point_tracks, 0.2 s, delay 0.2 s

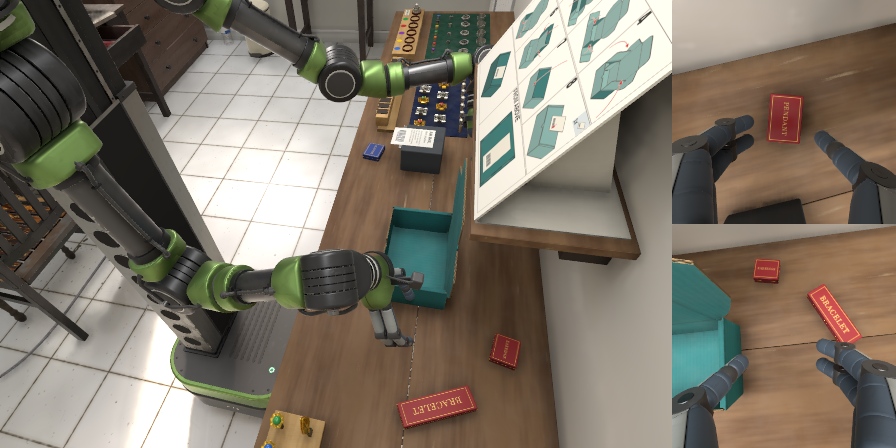R 122 165 714, 51 64 58, -25 75 -61, 74, tips 0 -48 146, 12 43 147, -12 43 147. L 392 -166 1041, 36 73 58, -54 67 -51, 66, tips 0 42 145, 12 -41 146, -12 -40 146. Base. Camera 1581, -9 -65 -76
0: (372.9, 277.9, 0.645)
1: (407.1, 293.2, 0.743)
2: (399.3, 340.2, 0.685)
3: (0.000, -0.048, 0.146)
4: (0.012, 0.043, 0.147)
5: (-0.012, 0.043, 0.147)
10: (479.2, 118.2, 0.971)
11: (480.2, 168.9, 1.019)
12: (491.5, 149.6, 1.063)
13: (0.000, 0.042, 0.145)
14: (0.012, -0.041, 0.146)
15: (-0.012, -0.040, 0.146)
base: (0.000, 0.000, 0.000)

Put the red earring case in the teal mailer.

0: (445.9, 330.6, 0.567)
1: (464.4, 341.6, 0.671)
2: (457.3, 396.3, 0.616)
3: (0.000, -0.046, 0.146)
10: (479.2, 119.0, 0.973)
11: (480.3, 169.7, 1.020)
12: (491.7, 150.2, 1.064)
13: (0.000, 0.043, 0.145)
15: (-0.012, -0.041, 0.147)
